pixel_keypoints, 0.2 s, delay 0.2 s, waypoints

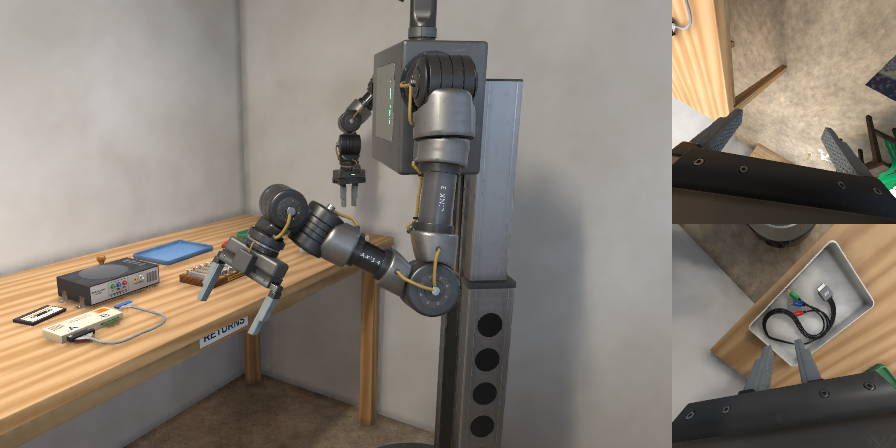R 46 -75 1947, -1 98 22, -87 10 -48, 30. L -189 153 963, -46 89 2, 82 43 -37, 110. Base. Camera 520, 1 -97 -22

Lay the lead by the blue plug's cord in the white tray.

done
